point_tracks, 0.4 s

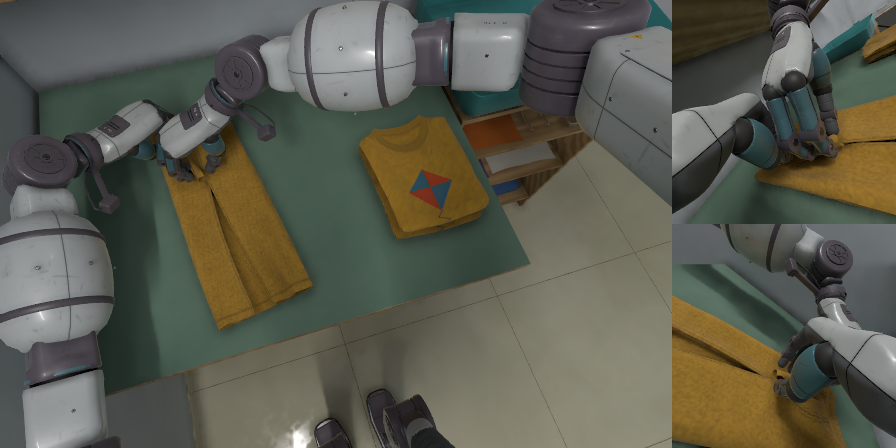R -270 -108 770, -16 39 91, -92 26 -28, 24, tips 21 36 154, 30 80 155, 5 80 155. L -326 -164 789, 17 2 99, -49 87 7, 0, tips 22 -48 154, 27 -66 156, 6 -58 154. Base. Camera 721, 2 -38 -93
0: (186.0, 131.2, 0.661)
1: (208.3, 165.4, 0.776)
2: (185.4, 170.4, 0.764)
3: (0.021, 0.036, 0.154)
4: (0.030, 0.080, 0.155)
5: (0.005, 0.080, 0.155)
10: (132.1, 125.2, 0.671)
11: (170.2, 145.4, 0.790)
12: (174.8, 136.6, 0.789)
13: (0.022, -0.048, 0.154)
14: (0.027, -0.066, 0.156)
15: (0.006, -0.058, 0.154)
base: (0.000, 0.000, 0.000)

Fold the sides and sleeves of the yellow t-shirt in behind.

0: (187.3, 133.6, 0.667)
1: (209.4, 167.2, 0.782)
2: (186.6, 172.2, 0.770)
10: (132.1, 125.1, 0.670)
11: (170.3, 145.3, 0.789)
12: (174.9, 136.4, 0.788)
13: (0.024, -0.077, 0.142)
14: (0.029, -0.043, 0.147)
15: (0.007, -0.051, 0.149)
